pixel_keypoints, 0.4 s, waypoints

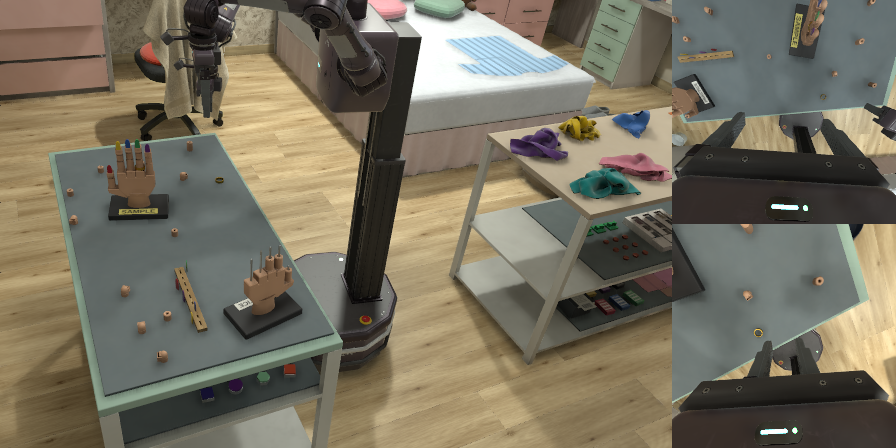R -412 -364 1996, -10 80 59, 1 -59 81, 33. L -349 -351 1635, -10 80 59, -25 -59 76, 110. Base. Camera 1978, 10 -80 -59

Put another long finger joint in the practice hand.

R356309560355364557359352559 L367234501366284501370316501 B500500500
